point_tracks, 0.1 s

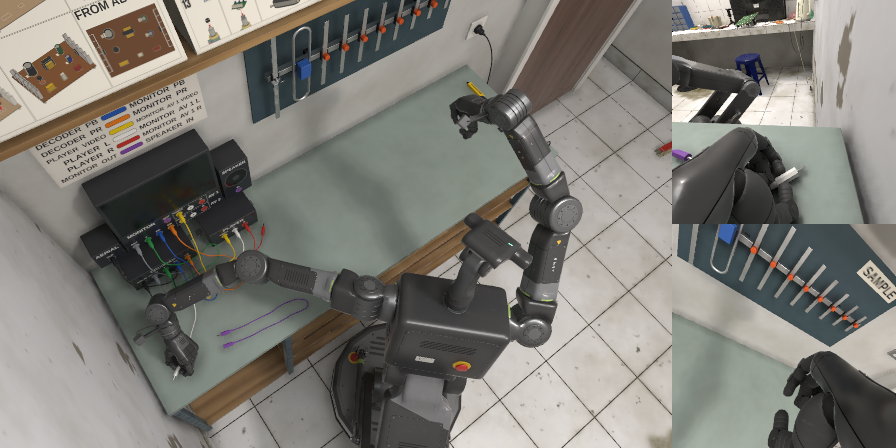R 327 -254 1352, -6 44 89, -36 -84 39, 8, tips 18 31 106, 18 64 108, 7 43 74, -10 40 66, -22 39 60. L -480 448 1544, -29 77 57, -87 -46 17, 1, tips 18 -34 105, 18 -58 107, 6 -43 73, -10 -40 65, -21 -39 59. Base. Camera 1604, 6 -44 -89
0: (471.4, 97.5, 1.245)
1: (460.2, 131.5, 1.347)
2: (455.4, 123.4, 1.358)
3: (0.018, 0.031, 0.106)
4: (0.018, 0.064, 0.108)
5: (0.007, 0.043, 0.074)
6: (-0.010, 0.040, 0.066)
7: (-0.022, 0.039, 0.060)
10: (181.8, 345.4, 1.476)
11: (174.1, 368.6, 1.546)
12: (179.9, 372.2, 1.542)
13: (0.018, -0.034, 0.105)
14: (0.018, -0.058, 0.107)
15: (0.006, -0.043, 0.073)
16: (-0.010, -0.040, 0.065)
17: (-0.021, -0.039, 0.059)
base: (0.000, 0.000, 0.000)

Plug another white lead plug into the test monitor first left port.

0: (471.5, 97.4, 1.245)
1: (460.3, 131.6, 1.347)
2: (455.4, 123.4, 1.358)
7: (-0.021, 0.039, 0.060)
10: (181.7, 345.4, 1.477)
11: (174.2, 368.7, 1.547)
12: (179.6, 372.1, 1.544)
13: (0.018, -0.041, 0.102)
14: (0.019, -0.052, 0.103)
15: (0.006, -0.043, 0.071)
16: (-0.010, -0.040, 0.062)
17: (-0.020, -0.039, 0.056)
